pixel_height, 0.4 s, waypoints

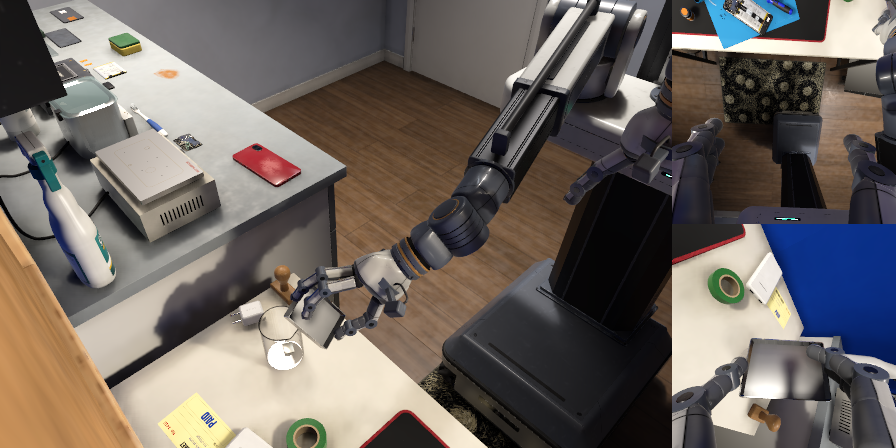R -41 623 476, -80 57 -19, -58 -82 -1, 74, tips 0 -49 146, 12 32 146, -12 52 146. L 336 412 441, 0 100 0, -65 0 76, 126, tips 0 75 145, 12 -74 147, -12 -74 147. Camera 783, -2 67 74, 100 3 0

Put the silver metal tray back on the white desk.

R337330136451519460485t500514499i500501500m500479499
